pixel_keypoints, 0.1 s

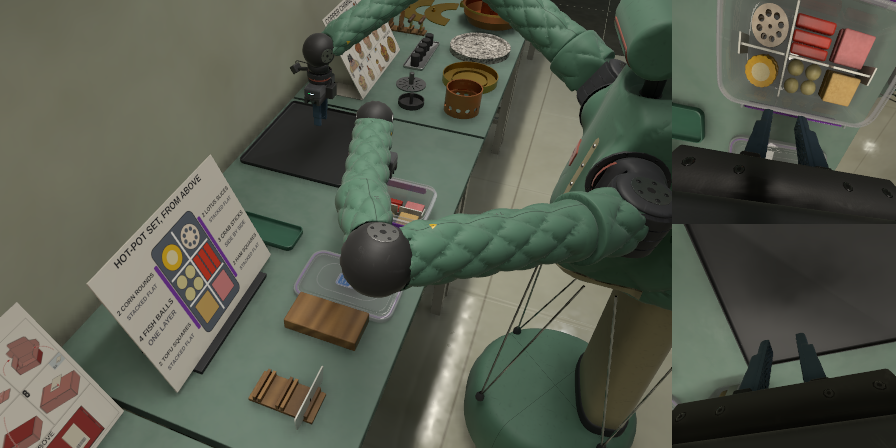R -45 -307 1689, 0 75 67, 39 -62 69, 30. L 88 -79 1458, 0 74 67, 93 25 -28, 28. Base. Camera 1863, 0 -74 -67

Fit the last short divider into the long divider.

R483285500 L531413473539477474520470474
